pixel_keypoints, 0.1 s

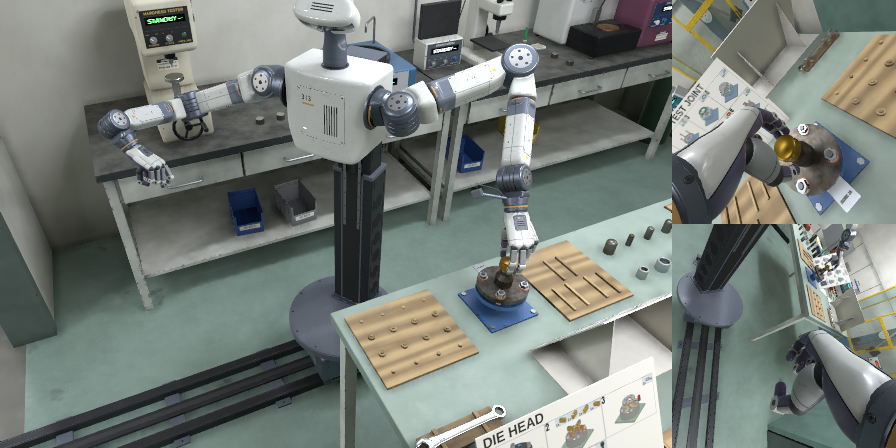R -562 -111 1640, -4 92 40, 98 11 -14, 22, tips 16 21 107, 17 72 108, 7 44 74, -10 40 66, -22 39 60. L 458 101 1403, 0 79 61, -11 -61 79, 49, tips 15 -15 124, 24 -79 126, 6 -79 126, -10 -40 66, -21 -39 60. Base. Camera 1906, -1 -79 -61

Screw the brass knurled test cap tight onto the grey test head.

R316389500312444500327447499t500500501i500501500m500500500r500500500l500500500 L679502499662541501677569498t500501500i500500500m500500500r500500499l500500500 B500500500
